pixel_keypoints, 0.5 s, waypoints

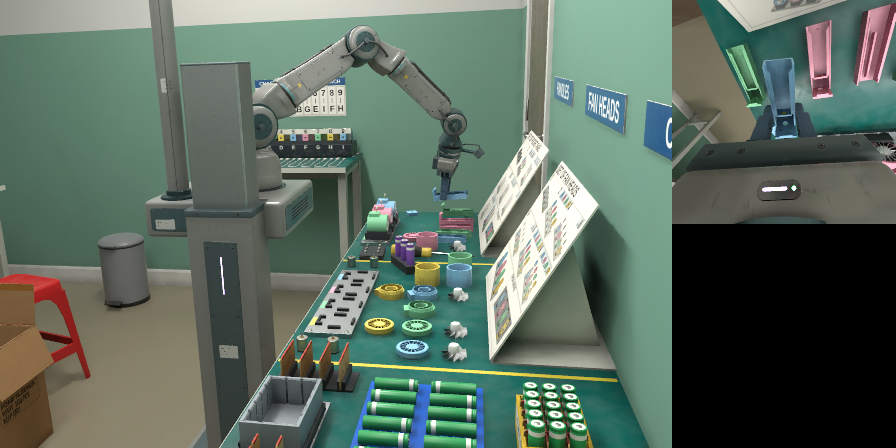R 330 -92 1962, -4 91 41, -33 38 -87, 30. Base. Camera 1285, -4 -97 -24

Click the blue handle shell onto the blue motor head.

R570378492589426481587432496 B500500500
